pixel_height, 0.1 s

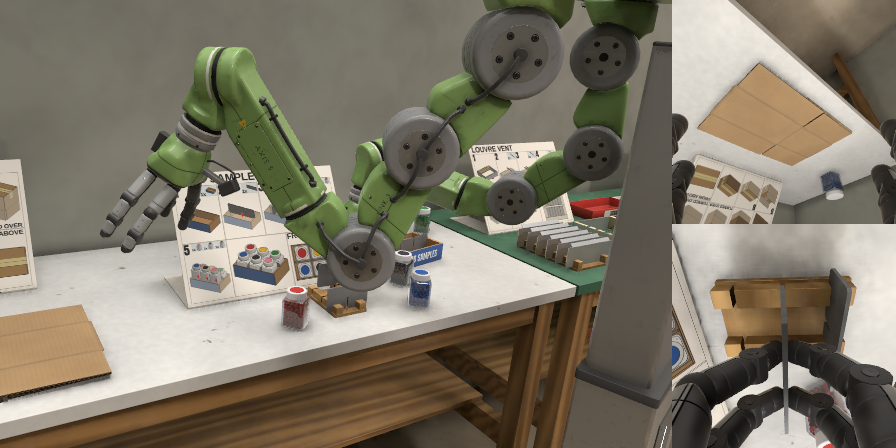R 41 501 1274, -25 96 -14, 51 1 -86, 0, tips 18 -6 146, 18 7 147, -18 7 146, -18 -6 146. L -258 292 857, -46 89 6, -27 -8 -96, 126, tips 18 74 147, 18 -74 147, -18 -74 147, -18 74 147. Base. Camera 594, 2 30 95, 100 -7 0

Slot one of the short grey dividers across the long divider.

R341249130500502500500t500522487i500468480m500470481r500528482 L148225302500500500500 B500500500
